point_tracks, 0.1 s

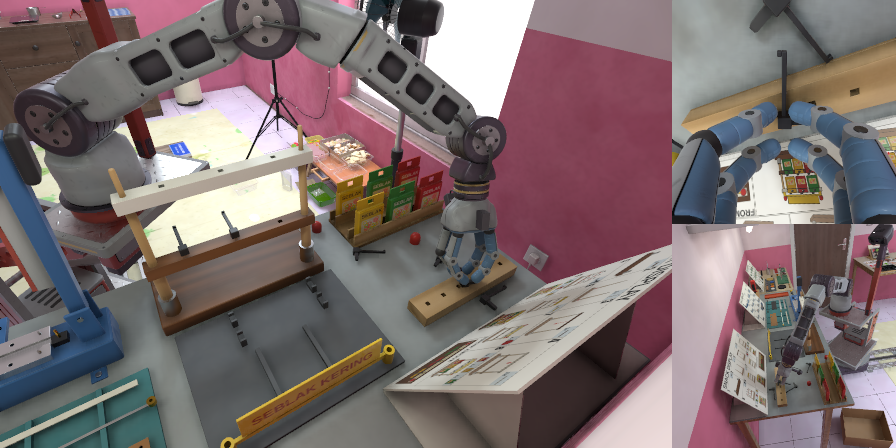R 247 92 700, 5 94 33, 98 -11 16, 9, tips 19 -13 147, 18 12 147, -18 11 146, -18 -11 146. Base. Camera 572, 1 -77 -64
0: (468.4, 211.3, 0.660)
1: (457.2, 272.0, 0.698)
2: (471.2, 270.0, 0.702)
3: (0.019, -0.013, 0.147)
4: (0.018, 0.012, 0.147)
5: (-0.018, 0.011, 0.146)
6: (-0.018, -0.011, 0.146)
base: (0.000, 0.000, 0.000)

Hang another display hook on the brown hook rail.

0: (460.6, 202.2, 0.684)
1: (454.3, 264.8, 0.704)
2: (469.6, 262.7, 0.709)
3: (0.019, -0.014, 0.147)
4: (0.018, 0.014, 0.147)
5: (-0.018, 0.014, 0.146)
6: (-0.018, -0.013, 0.146)
